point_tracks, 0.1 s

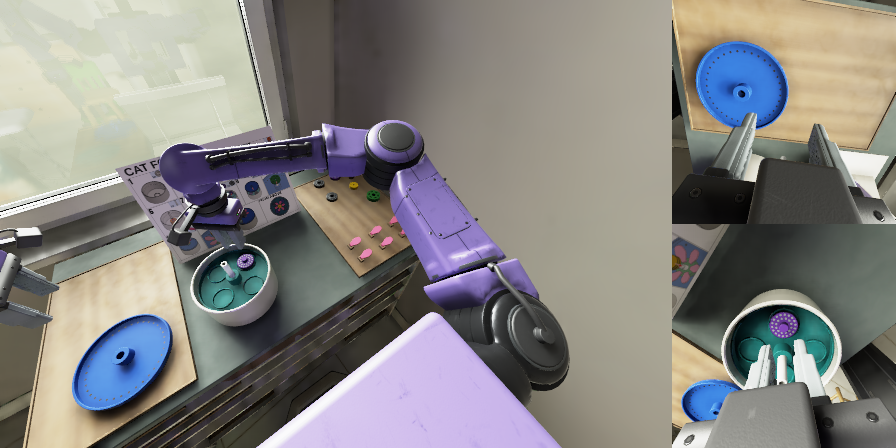R -244 42 533, 0 64 77, 100 5 -4, 23. L -550 149 418, 0 64 77, -51 -66 55, 58. Base. Head -32 50. Camera 612, 0 -64 -77
0: (211.2, 205.3, 0.441)
1: (223.8, 240.0, 0.534)
2: (241.6, 241.1, 0.532)
10: (-43.6, 272.7, 0.325)
11: (44.4, 285.9, 0.439)
12: (35.1, 322.0, 0.396)
base: (0.000, 0.000, 0.000)
head: (-0.567, 0.874)

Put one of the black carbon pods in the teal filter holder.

10: (-43.7, 272.7, 0.325)
11: (44.4, 285.9, 0.439)
12: (35.1, 322.0, 0.396)
base: (0.000, 0.000, 0.007)
head: (-0.566, 0.874)
